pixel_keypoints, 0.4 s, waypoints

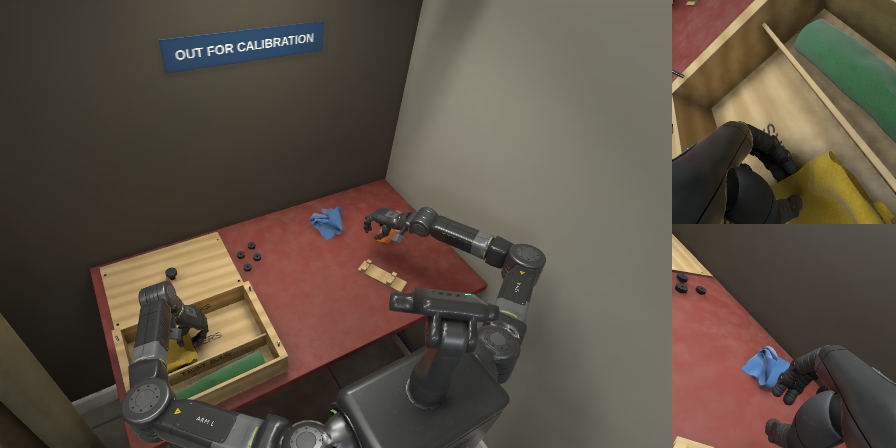R 127 30 1480, -31 52 79, -69 -70 19, 22, tips 15 28 124, 24 66 125, 6 65 125, -10 40 66, -22 39 60. L -421 336 1237, -35 77 54, -80 6 -60, 22, tips 15 -28 124, 25 -64 126, 6 -66 125, -10 -41 62, -21 -40 58. Base. Camera 2026, 9 -71 -69

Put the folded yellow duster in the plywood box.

R550483500541520499530503501t500500500i500500500m500500500r500500500l500500499 L370621499354665497371659501t500502501i499496500m500498500r500501504l500500501
